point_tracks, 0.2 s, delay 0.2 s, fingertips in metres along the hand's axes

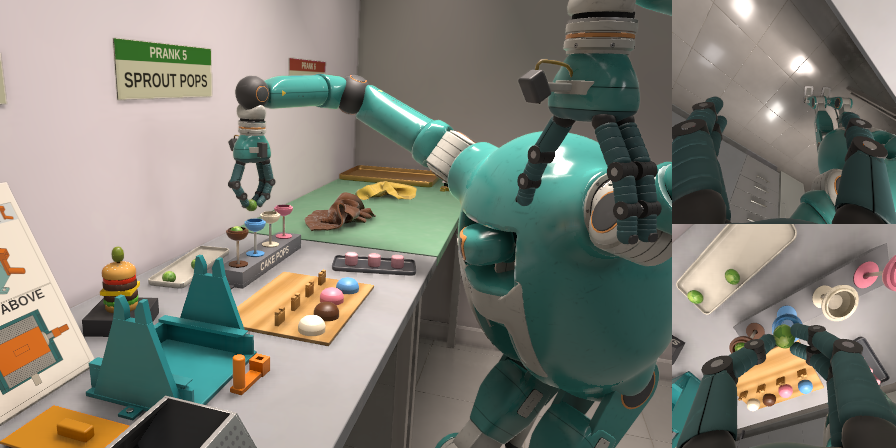R -190 -54 1231, -4 97 26, 69 -15 70, 15, tips 0 -18 145, 12 15 147, -12 14 146. L 239 -16 546, -3 97 26, -35 -25 90, 126, tips 0 75 145, 12 -74 147, -12 -74 147. Base. Camera 1283, 3 -97 -26
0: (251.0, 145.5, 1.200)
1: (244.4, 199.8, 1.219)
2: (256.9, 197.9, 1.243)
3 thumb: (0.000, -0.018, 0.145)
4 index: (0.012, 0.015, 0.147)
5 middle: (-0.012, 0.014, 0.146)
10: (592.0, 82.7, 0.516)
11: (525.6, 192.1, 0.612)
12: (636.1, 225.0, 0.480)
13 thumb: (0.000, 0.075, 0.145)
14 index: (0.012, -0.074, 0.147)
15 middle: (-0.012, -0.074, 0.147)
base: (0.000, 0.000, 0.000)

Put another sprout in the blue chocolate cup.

0: (253.1, 146.8, 1.198)
1: (249.7, 200.9, 1.221)
2: (256.9, 199.7, 1.236)
3 thumb: (0.000, -0.013, 0.144)
4 index: (0.012, 0.010, 0.145)
5 middle: (-0.012, 0.011, 0.145)
10: (591.8, 82.5, 0.516)
11: (525.4, 191.9, 0.612)
12: (635.9, 224.7, 0.480)
